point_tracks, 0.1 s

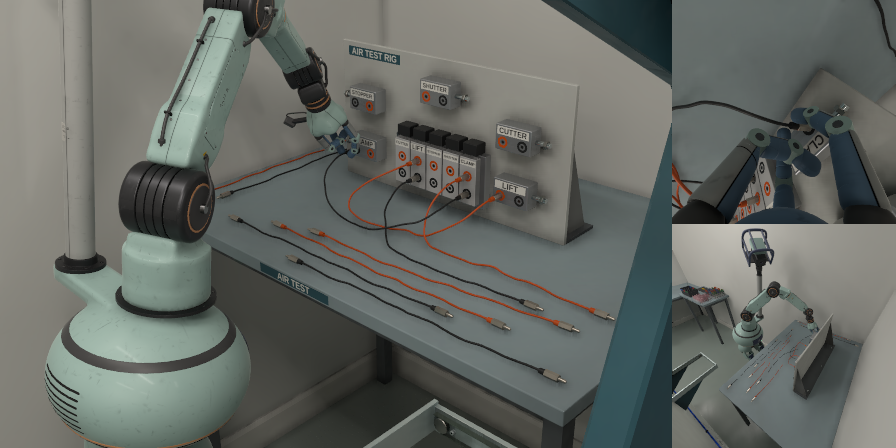R 16 -165 1961, 36 67 65, 63 -69 36, 26, tips 0 28 100, 15 9 147, -15 9 147. Base. Camera 778, -4 -90 -43
0: (323.1, 113.6, 1.883)
1: (335.6, 158.9, 1.953)
2: (348.1, 145.9, 1.969)
3: (0.000, 0.028, 0.100)
4: (0.015, 0.009, 0.147)
5: (-0.015, 0.009, 0.147)
base: (0.000, 0.000, 0.000)

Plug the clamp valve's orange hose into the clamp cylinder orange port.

0: (320.4, 108.0, 1.866)
1: (333.2, 153.8, 1.936)
2: (345.7, 140.9, 1.953)
3: (0.000, 0.028, 0.101)
4: (0.016, 0.008, 0.147)
5: (-0.016, 0.009, 0.147)
